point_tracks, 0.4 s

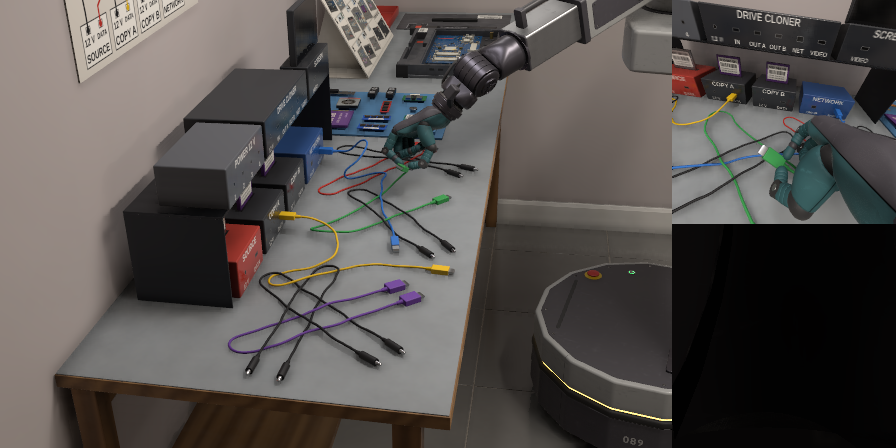R 137 -105 1760, -13 99 -1, -90 -12 42, 0, tips 18 35 106, 20 60 103, 7 33 70, -8 29 64, -17 31 56. Base. Camera 777, -4 -89 -46
0: (412.9, 109.3, 1.762)
1: (409.5, 170.2, 1.756)
2: (400.0, 169.3, 1.765)
3: (0.018, 0.035, 0.106)
4: (0.020, 0.060, 0.103)
5: (0.007, 0.033, 0.070)
6: (-0.008, 0.029, 0.064)
7: (-0.017, 0.031, 0.056)
base: (0.000, 0.000, 0.000)

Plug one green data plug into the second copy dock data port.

0: (417.3, 108.0, 1.754)
1: (406.2, 168.5, 1.754)
2: (397.9, 166.6, 1.766)
3: (0.020, 0.056, 0.090)
4: (0.022, 0.045, 0.094)
5: (0.007, 0.033, 0.069)
6: (-0.008, 0.029, 0.062)
